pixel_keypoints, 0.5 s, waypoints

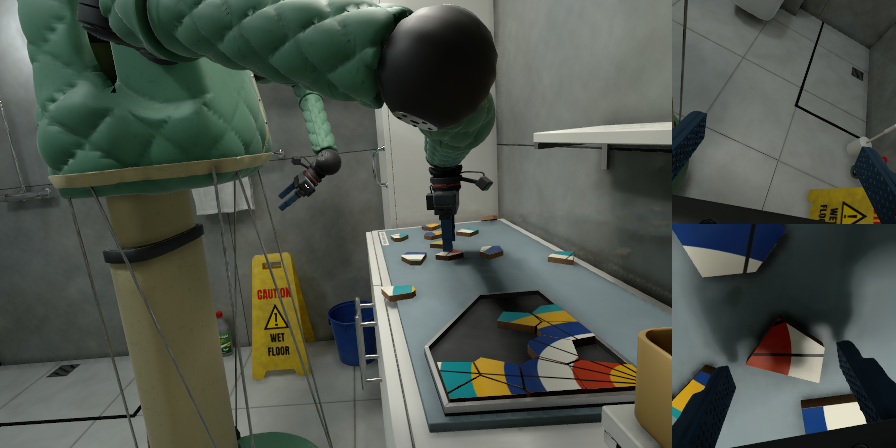R 263 39 928, 11 97 20, -34 23 -91, 76. L -186 -80 1383, -77 62 14, -14 -38 91, 110. Camera 305, -11 -97 -20

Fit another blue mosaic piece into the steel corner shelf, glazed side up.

R610460503614526503610544503 L472431501
